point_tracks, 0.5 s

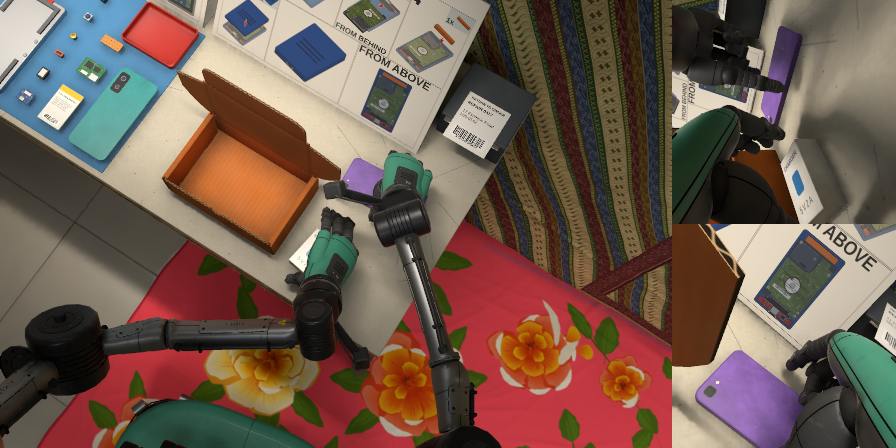R 77 -60 1266, -16 22 96, 32 -91 26, 60, tips 15 -4 124, 15 98 126, 6 44 74, -10 40 66, -21 39 60. L -32 46 1228, -43 -15 89, -66 72 -20, 96, tips 15 9 124, 21 -102 125, 4 -103 125, -13 -103 122, -28 -102 103. Base. Camera 1237, 1 -26 -97
0: (400.2, 165.6, 1.151)
1: (374.7, 208.7, 1.256)
2: (389.5, 164.9, 1.277)
3: (0.015, -0.004, 0.124)
4: (0.015, 0.098, 0.126)
5: (0.006, 0.044, 0.074)
6: (-0.010, 0.040, 0.066)
7: (-0.021, 0.039, 0.060)
10: (348.5, 267.7, 1.121)
11: (290.1, 279.2, 1.216)
12: (338.9, 225.7, 1.239)
13: (0.015, 0.009, 0.124)
14: (0.021, -0.102, 0.125)
15: (0.004, -0.103, 0.125)
16: (-0.013, -0.103, 0.122)
17: (-0.028, -0.102, 0.103)
base: (0.000, 0.000, 0.000)

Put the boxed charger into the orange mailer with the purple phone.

0: (399.6, 168.4, 1.161)
1: (374.4, 210.9, 1.267)
2: (389.1, 167.4, 1.287)
10: (347.8, 269.5, 1.135)
11: (290.2, 280.7, 1.230)
12: (338.4, 227.8, 1.253)
13: (0.015, 0.010, 0.124)
14: (0.021, -0.103, 0.125)
